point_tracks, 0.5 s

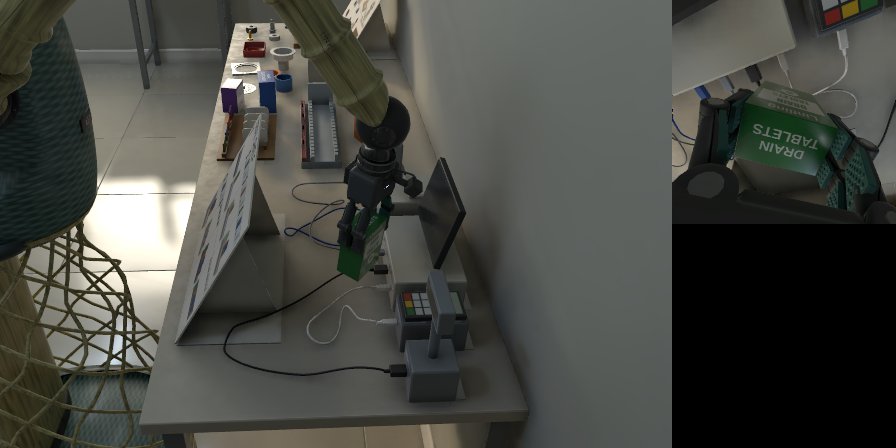R 51 12 1159, -10 75 66, -56 50 -66, 73. Base. Camera 853, 1 -82 -58
0: (372.1, 177.4, 1.079)
1: (376.0, 216.8, 1.189)
2: (349.1, 242.7, 1.128)
base: (0.000, 0.000, 0.000)

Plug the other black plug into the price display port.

0: (347.1, 195.0, 1.064)
1: (358.5, 234.6, 1.169)
2: (317.4, 247.5, 1.136)
